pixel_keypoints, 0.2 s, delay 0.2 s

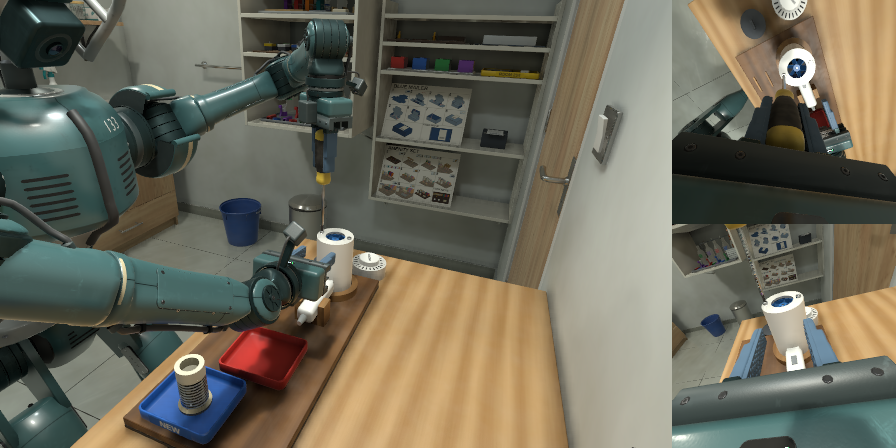R -36 57 706, 35 -23 91, 93 19 -31, 46. L -23 -113 741, -4 91 42, 51 38 -77, 29. Base. Camera 508, 3 -90 -43

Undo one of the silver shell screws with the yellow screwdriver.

R447582500 L489309500497410525477408476 B500500500
